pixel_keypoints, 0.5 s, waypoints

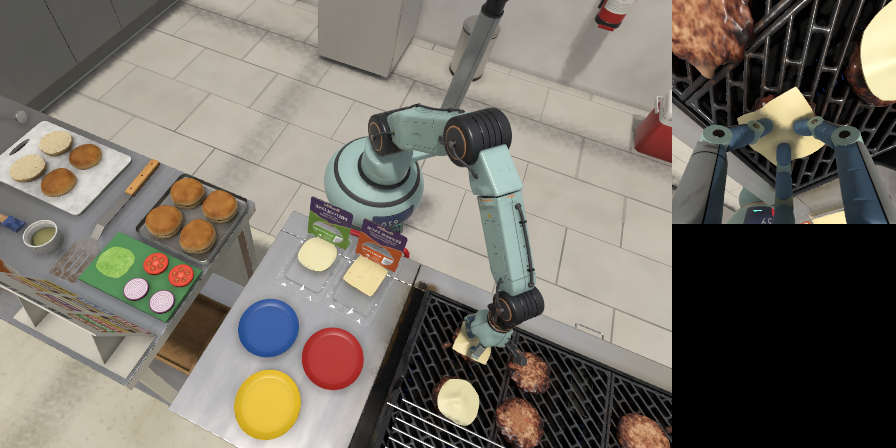R 357 298 1095, -6 54 84, -100 -3 -5, 27, tips 0 -23 145, 18 10 145, -18 10 144. Base. Camera 1121, 5 -54 -84

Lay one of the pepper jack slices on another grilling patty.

R659639471652665474631664473t500494501i506503502m494504502 B500500500
